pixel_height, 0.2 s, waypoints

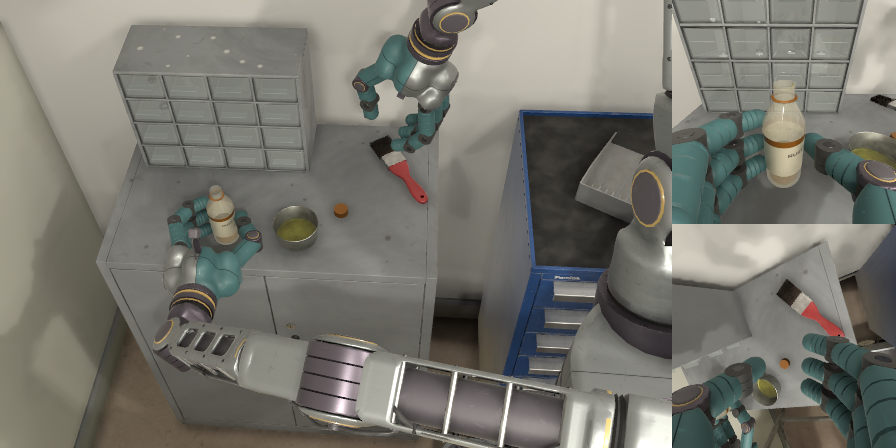R 60 1090 1117, -27 94 20, 85 33 -40, 50, tips 0 -41 232, 37 38 234, 0 38 234, -37 38 234. L -301 1248 993, 8 22 97, 100 0 -8, 50, tips 0 40 232, 37 -37 234, 0 -38 234, -37 -37 234. Camera 1317, -4 79 61, 100 5 0

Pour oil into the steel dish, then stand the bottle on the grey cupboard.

R389119227500500500499t500500500i500500500m500500500r500500500 L221219069500500500485t500485496i500507498m500508498r500506499
